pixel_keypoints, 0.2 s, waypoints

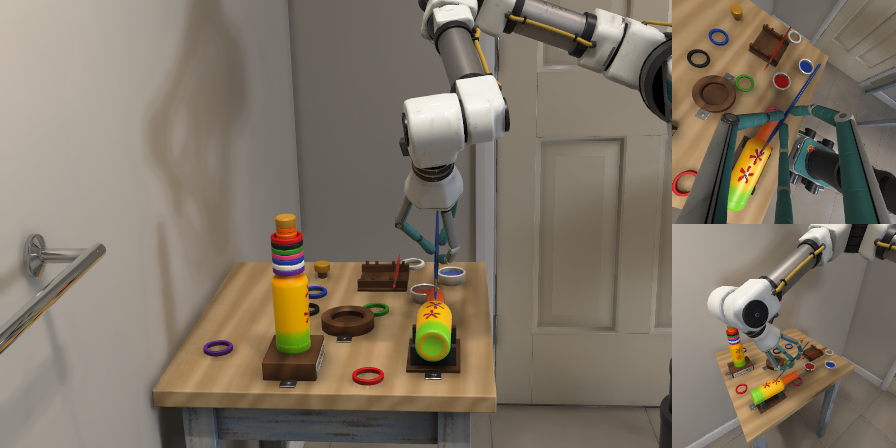R 160 39 1503, 11 59 80, 99 -1 -13, 15, tips 0 -6 199, 16 9 199, -15 8 200. Camera 636, -5 -95 -30

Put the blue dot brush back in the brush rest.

R597462504592530503605530505t500509496i500494499m501493499
